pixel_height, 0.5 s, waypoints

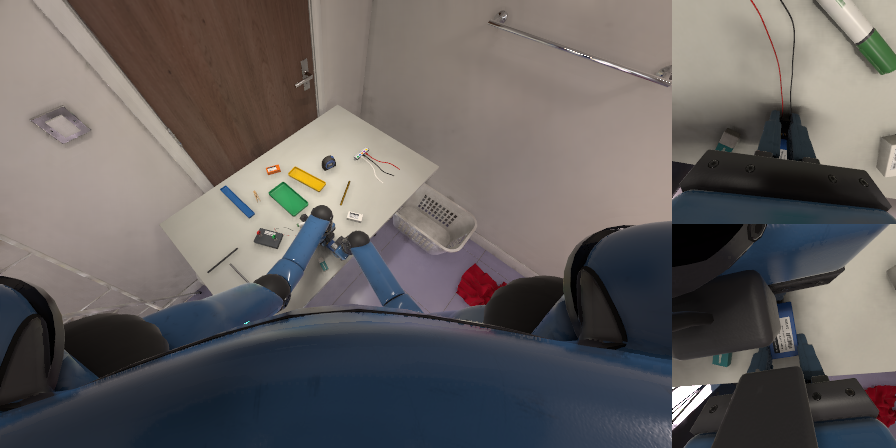R 15 899 343, -26 94 22, 64 0 77, 37. L -51 899 387, -1 100 1, 64 0 77, 15. Base. Camera 917, 0 89 46, 100 0 0

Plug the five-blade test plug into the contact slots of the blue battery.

R337249017501500501463 L325241018499500498485 B500500500
